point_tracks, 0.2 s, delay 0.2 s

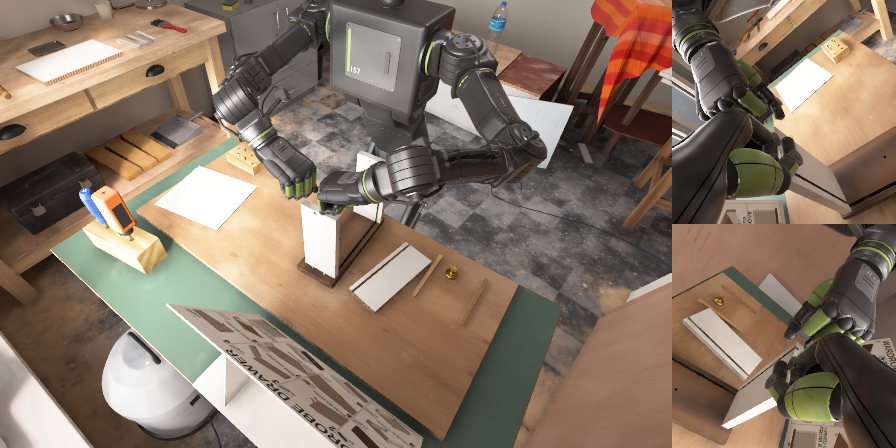R -68 -54 758, 9 72 69, 82 33 -46, 0, tips 35 65 102, 21 42 64, 5 40 64, -10 38 59, -22 38 54. L 5 -20 726, -14 61 78, 83 50 -25, 0, tips 35 -65 102, 21 -42 64, 5 -40 64, -10 -38 58, -22 -37 54. Base. Camera 1594, 1 -67 -74
0: (292.1, 146.8, 0.676)
1: (298.3, 195.5, 0.763)
2: (305.9, 198.4, 0.754)
3: (0.035, 0.065, 0.102)
4: (0.021, 0.042, 0.064)
5: (0.005, 0.040, 0.064)
6: (-0.010, 0.038, 0.059)
7: (-0.022, 0.038, 0.054)
10: (347.6, 168.7, 0.633)
11: (341.8, 215.3, 0.724)
12: (333.4, 210.2, 0.729)
13: (0.035, -0.065, 0.102)
14: (0.021, -0.042, 0.064)
15: (0.005, -0.040, 0.064)
16: (-0.010, -0.038, 0.058)
17: (-0.022, -0.037, 0.054)
base: (0.000, 0.000, 0.000)

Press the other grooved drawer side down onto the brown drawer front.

0: (292.4, 154.3, 0.693)
1: (298.5, 201.4, 0.779)
2: (306.0, 204.3, 0.770)
3: (0.034, 0.066, 0.102)
7: (-0.022, 0.037, 0.055)
10: (346.9, 177.8, 0.649)
11: (341.5, 222.2, 0.740)
12: (333.3, 217.2, 0.745)
13: (0.035, -0.065, 0.103)
15: (0.005, -0.041, 0.063)
17: (-0.022, -0.037, 0.055)
